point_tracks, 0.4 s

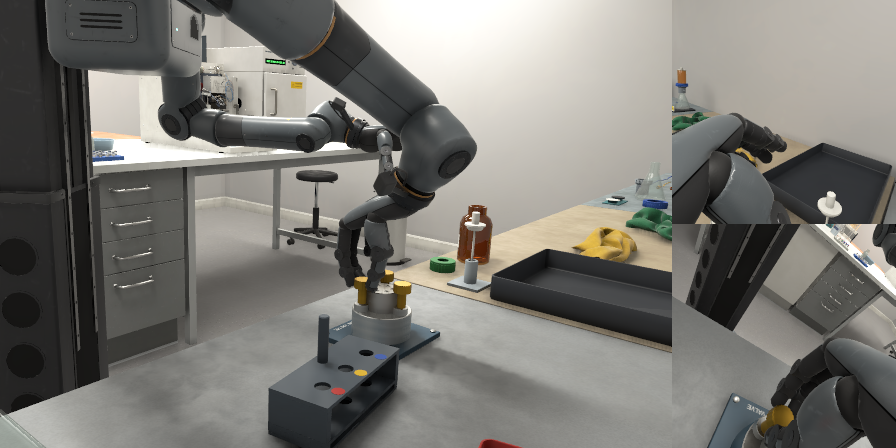R 39 77 802, -4 98 21, -65 -18 74, 16, tips 16 31 123, 25 64 124, 6 64 124, -13 41 59. L 158 -115 1131, 43 77 -47, -90 35 -25, 96, tips 17 13 122, 29 -106 123, 6 -107 125, -18 -107 121. Base. Camera 337, 4 -98 -21
0: (366.4, 193.1, 0.777)
1: (371.5, 280.8, 0.788)
2: (353.6, 274.3, 0.815)
3: (0.016, 0.031, 0.123)
4: (0.025, 0.064, 0.124)
5: (0.006, 0.064, 0.124)
6: (-0.013, 0.041, 0.059)
10: (386.4, 123.4, 1.188)
11: (389.1, 174.7, 1.117)
12: (440.0, 155.7, 1.145)
13: (0.017, 0.013, 0.122)
14: (0.029, -0.106, 0.123)
15: (0.006, -0.107, 0.125)
16: (-0.018, -0.107, 0.121)
base: (0.000, 0.000, 0.000)

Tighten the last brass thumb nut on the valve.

0: (364.9, 193.1, 0.777)
1: (360.4, 279.9, 0.791)
2: (361.4, 275.1, 0.813)
3: (0.019, 0.043, 0.119)
4: (0.024, 0.058, 0.122)
5: (0.006, 0.057, 0.121)
6: (-0.013, 0.042, 0.056)
10: (386.4, 123.4, 1.187)
11: (389.1, 174.7, 1.117)
12: (440.0, 155.7, 1.145)
